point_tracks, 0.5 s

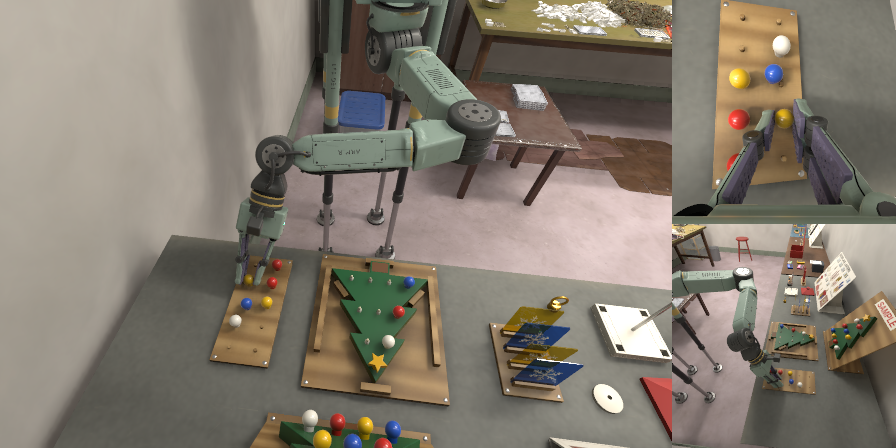R -173 100 703, -27 93 27, -96 -26 -7, 20. Camera 1392, 4 -67 -74
0: (261.7, 217.3, 0.671)
1: (259.0, 275.1, 0.705)
2: (239.5, 270.1, 0.702)

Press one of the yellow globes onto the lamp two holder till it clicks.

0: (261.3, 212.4, 0.661)
1: (253.8, 270.1, 0.694)
2: (243.8, 267.6, 0.693)
